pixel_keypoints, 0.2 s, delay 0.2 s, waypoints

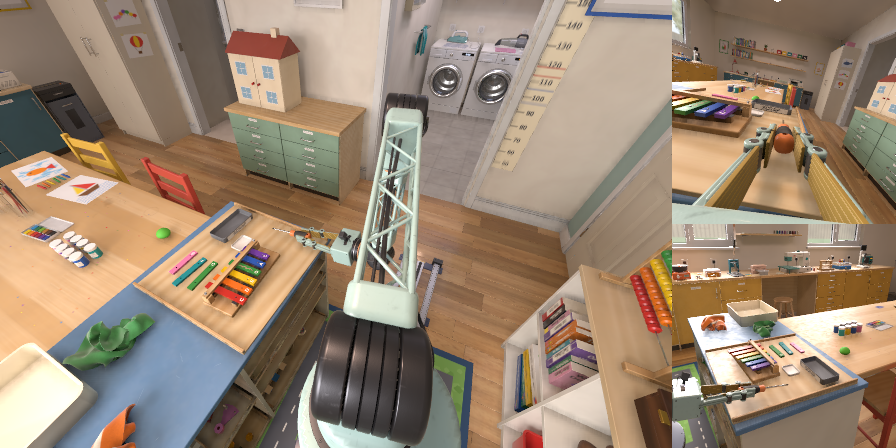R -133 49 1131, -88 -19 44, 45 -66 60, 31. Camera 1648, 0 -72 -69

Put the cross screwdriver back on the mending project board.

R493538530467528531470524515
